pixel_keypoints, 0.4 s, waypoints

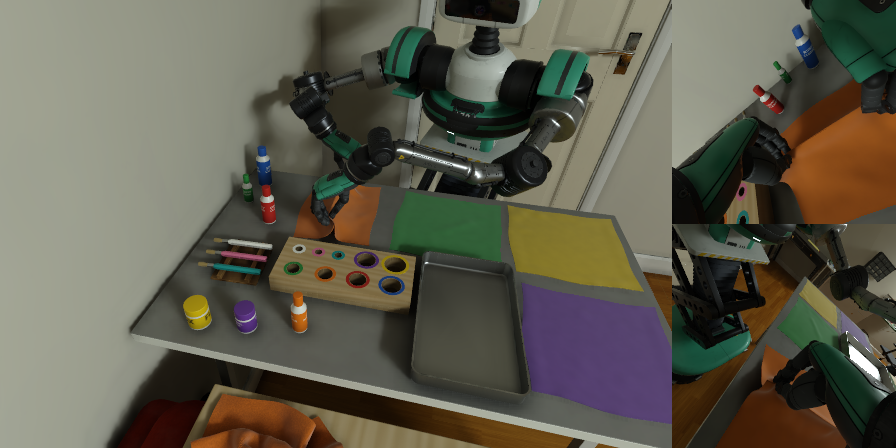R 32 -127 1100, -1 79 62, 98 15 -16, 0, tips 16 44 122, 22 51 126, 8 50 126, -12 47 121, -27 49 109. L -9 -21 965, 1 79 62, 97 13 -18, 0, tips 17 -47 121, 21 -61 125, 4 -56 126, -12 -52 122, -28 -55 109. Base. Camera 630, 1 -79 -61

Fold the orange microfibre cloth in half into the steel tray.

R513365501507426501515428501t504532481i496475487m497489494r500500500l499500500 L494419499499487499491485499t503473484i499520492m501512494r500500500l500500500
